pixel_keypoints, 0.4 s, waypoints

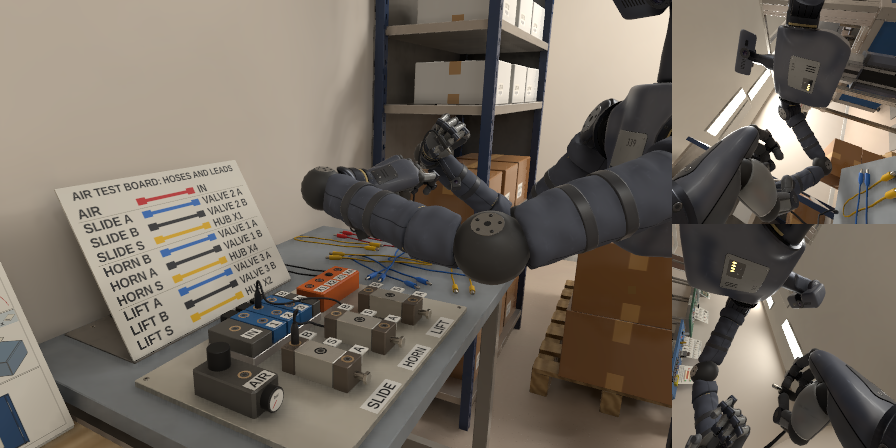R 222 -164 1022, -46 28 -85, 66 -53 -53, 0, tips 17 36 106, 19 56 107, 7 45 62, -10 43 56, -22 42 51. L 162 -48 954, 51 33 79, -76 61 24, 13, tips 18 -27 106, 17 -67 107, 7 -43 74, -10 -41 66, -21 -39 59. Base. Camera 1251, 0 -97 -25

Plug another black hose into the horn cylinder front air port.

R599417484594441471604429473t502518490i504481486m500500500r500500500l500500500 L557424500575470501590453499t500500500m500500500r500500500l501500500 B500500500
